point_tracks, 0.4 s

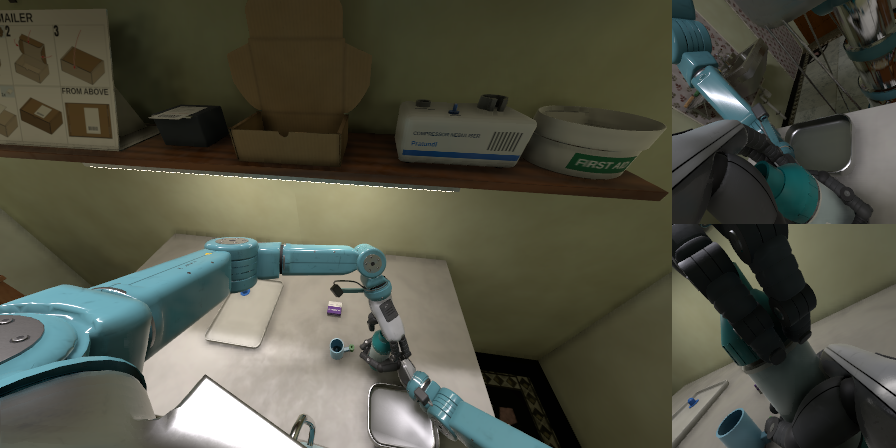R 77 353 620, -94 9 31, 19 -62 76, 0, tips 16 37 121, 21 56 122, 6 44 118. L 117 292 558, 0 76 65, -56 -54 64, 66, tips 15 -6 124, 21 -88 126, 4 -88 125. Base. Camera 1514, 0 -77 -64
0: (408.2, 354.4, 0.582)
1: (362.5, 354.3, 0.612)
2: (363.2, 346.8, 0.628)
3: (0.016, 0.037, 0.121)
4: (0.021, 0.056, 0.122)
5: (0.006, 0.044, 0.118)
10: (389.3, 316.1, 0.481)
11: (370.4, 325.6, 0.586)
12: (394.3, 355.8, 0.531)
13: (0.015, -0.006, 0.124)
14: (0.021, -0.088, 0.126)
15: (0.004, -0.088, 0.125)
base: (0.000, 0.000, 0.000)

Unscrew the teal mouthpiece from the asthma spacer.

0: (408.4, 354.4, 0.582)
1: (362.6, 354.3, 0.612)
2: (363.3, 346.7, 0.627)
3: (0.018, 0.061, 0.111)
4: (0.020, 0.044, 0.118)
5: (0.005, 0.040, 0.116)
10: (389.6, 316.2, 0.481)
11: (385.5, 324.2, 0.589)
12: (378.0, 358.2, 0.527)
15: (0.004, -0.087, 0.125)
